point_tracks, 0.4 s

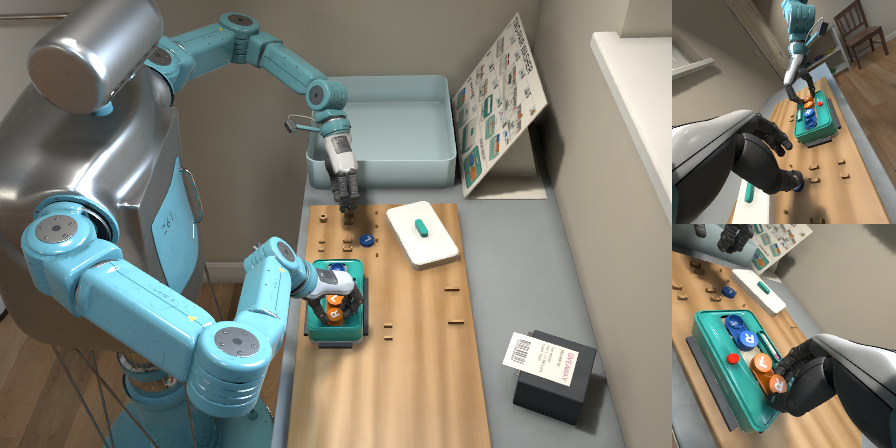R -2 166 1273, 5 72 70, 94 -27 21, 24, tips 14 27 124, 24 65 125, 7 66 125. L 13 -48 1431, 4 88 48, -37 -43 82, 33, tips 15 -23 125, 24 -71 125, 6 -71 125. Base. Camera 1067, -5 -73 -68
0: (330.3, 268.9, 1.189)
1: (322.8, 315.4, 1.268)
2: (344.9, 308.4, 1.277)
3: (0.014, 0.027, 0.124)
4: (0.024, 0.065, 0.125)
5: (0.007, 0.066, 0.125)
10: (339.1, 146.8, 1.373)
11: (336.3, 194.9, 1.453)
12: (345.8, 205.1, 1.409)
13: (0.015, -0.023, 0.125)
14: (0.024, -0.071, 0.125)
15: (0.006, -0.071, 0.125)
base: (0.000, 0.000, 0.000)

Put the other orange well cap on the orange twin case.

0: (329.5, 269.0, 1.190)
1: (326.7, 310.6, 1.277)
2: (341.6, 313.8, 1.269)
3: (0.018, 0.044, 0.120)
4: (0.022, 0.056, 0.123)
5: (0.006, 0.059, 0.123)
10: (339.1, 146.9, 1.374)
11: (336.3, 194.9, 1.453)
12: (345.8, 205.2, 1.409)
14: (0.024, -0.071, 0.126)
15: (0.007, -0.071, 0.126)
